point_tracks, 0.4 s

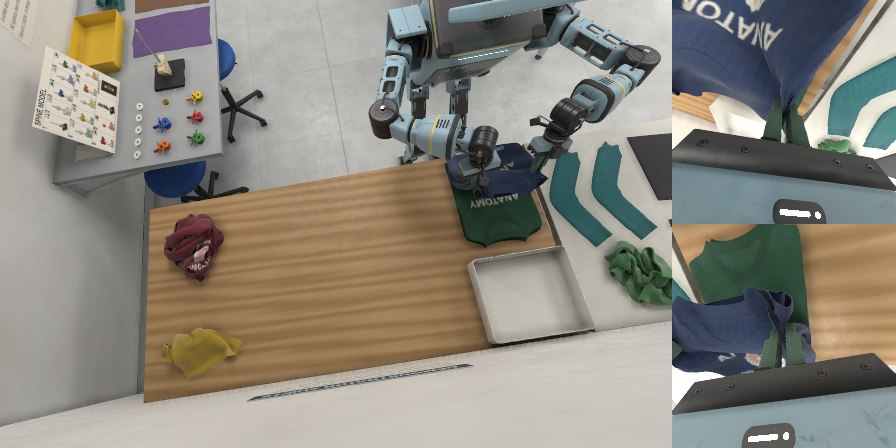R 474 -144 1154, 26 42 87, -95 26 16, 8. L 672 -186 1148, -1 64 76, 98 -14 13, 8. Base. Camera 1270, -9 -32 -94
0: (478.9, 159.5, 1.049)
1: (479.2, 179.2, 1.151)
2: (470.9, 181.5, 1.156)
10: (552.4, 138.1, 1.056)
11: (538.4, 167.4, 1.150)
12: (530.9, 168.4, 1.146)
base: (0.000, 0.000, 0.000)

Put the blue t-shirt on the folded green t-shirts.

0: (479.7, 162.7, 1.051)
1: (479.3, 182.2, 1.153)
2: (471.7, 184.3, 1.157)
10: (552.1, 141.5, 1.058)
11: (538.1, 170.4, 1.152)
12: (531.6, 171.4, 1.149)
